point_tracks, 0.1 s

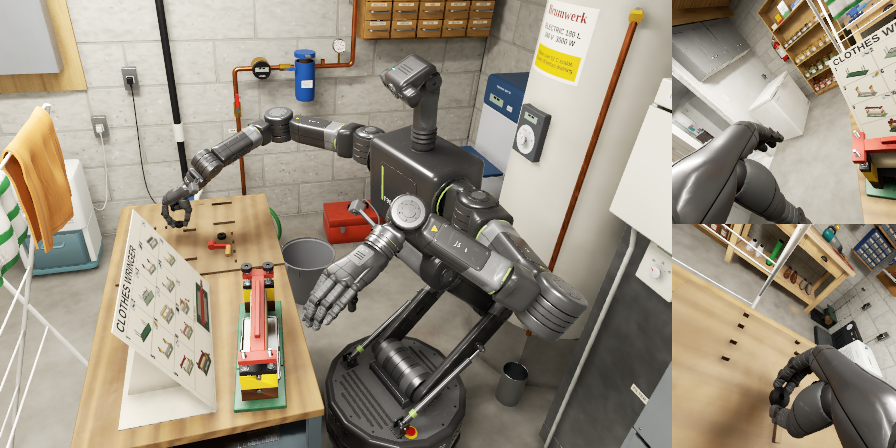R -488 -5 1508, -4 84 54, -100 -2 -3, 18, tips 15 29 124, 24 62 125, 6 63 125, -10 40 59, -21 40 53. L -9 159 882, -29 91 31, 69 -3 73, 96, tips 15 12 123, 21 -106 124, 4 -106 125, -13 -107 122, -28 -104 102. Base. Camera 881, 3 -84 -54
0: (172.5, 187.5, 1.443)
1: (184.3, 221.6, 1.508)
2: (171.8, 221.3, 1.507)
3: (0.015, 0.029, 0.124)
4: (0.024, 0.062, 0.125)
5: (0.006, 0.063, 0.125)
6: (-0.010, 0.040, 0.059)
7: (-0.021, 0.040, 0.053)
10: (349.3, 251.5, 0.846)
11: (351.0, 305.4, 0.924)
12: (306.6, 315.5, 0.840)
13: (0.015, 0.012, 0.123)
14: (0.021, -0.106, 0.124)
15: (0.004, -0.106, 0.125)
16: (-0.013, -0.107, 0.122)
17: (-0.028, -0.104, 0.102)
base: (0.000, 0.000, 0.000)

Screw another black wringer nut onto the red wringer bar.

0: (177.6, 187.3, 1.399)
1: (187.1, 222.3, 1.465)
2: (179.2, 222.3, 1.463)
3: (0.016, 0.046, 0.119)
4: (0.023, 0.053, 0.123)
5: (0.005, 0.055, 0.122)
6: (-0.010, 0.041, 0.058)
10: (349.3, 251.9, 0.846)
11: (351.0, 305.7, 0.924)
12: (306.6, 315.8, 0.840)
